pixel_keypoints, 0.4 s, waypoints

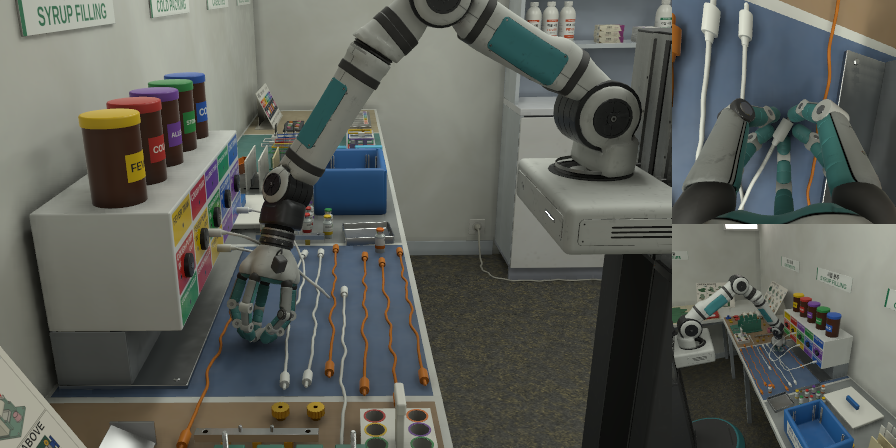R -133 185 1144, -20 97 -12, -74 -6 67, 25, tips 0 -21 145, 20 -7 145, 11 15 145, -13 17 145, -20 -7 145. Base. Camera 1375, -2 -94 -33

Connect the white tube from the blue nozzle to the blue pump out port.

R451564544432650507415649503t500501500i499501500m500500500r500499500l501501500 B500500500
